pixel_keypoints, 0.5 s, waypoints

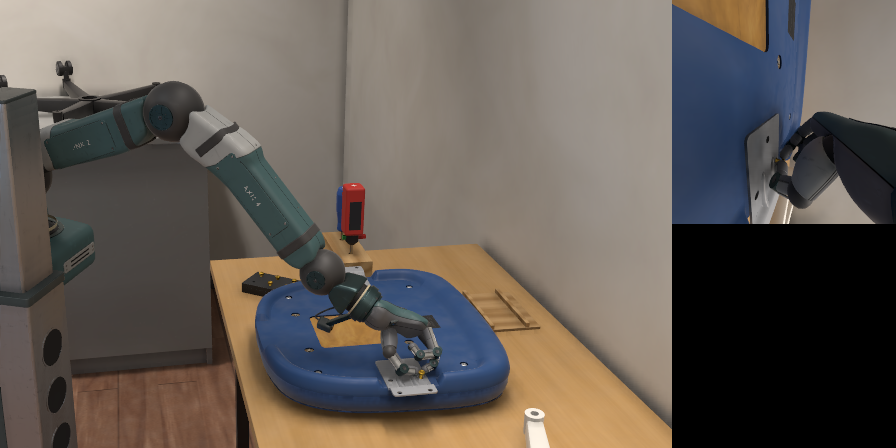R 143 247 1430, 33 87 -37, 90 -17 41, 0, tips 17 34 106, 19 55 109, 7 43 70. Base. Camera 787, 3 -94 -34

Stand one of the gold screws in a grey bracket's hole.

R560625500579728499594721501t500495502i499505500m500500500 B500500500
